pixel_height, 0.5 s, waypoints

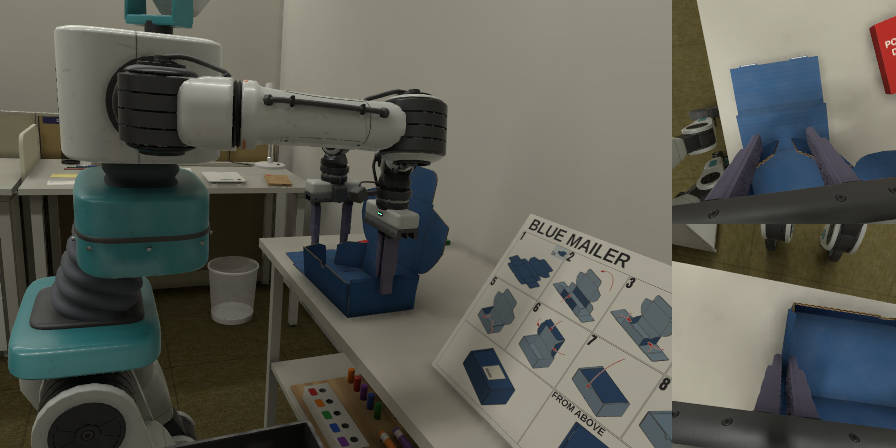R 127 387 964, 0 100 -1, -42 1 91, 8. L 14 391 1210, 0 100 0, 91 -1 42, 66. Base. Camera 447, 2 27 96, 100 -8 0

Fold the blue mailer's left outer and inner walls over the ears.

R382286059500500500497 L341255056500500500543 B500500500
